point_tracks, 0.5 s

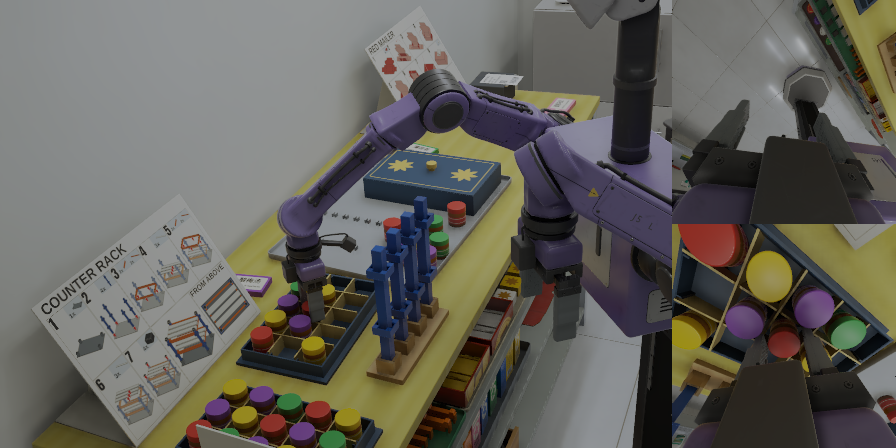R -47 166 1712, 10 86 50, -34 -44 83, 52. L 282 112 1140, 11 86 49, -21 -47 86, 94. Base. Camera 1035, -11 -86 -49
0: (304.2, 255.2, 1.652)
1: (317.1, 315.3, 1.682)
2: (305.8, 296.7, 1.742)
10: (548.2, 229.8, 1.080)
11: (529.4, 284.6, 1.189)
12: (565.3, 331.9, 1.091)
base: (0.000, 0.000, 0.000)

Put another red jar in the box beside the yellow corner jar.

0: (307.4, 226.6, 1.646)
1: (322.6, 287.9, 1.673)
2: (307.3, 269.5, 1.737)
10: (548.2, 229.7, 1.080)
11: (529.4, 284.5, 1.189)
12: (565.4, 331.8, 1.091)
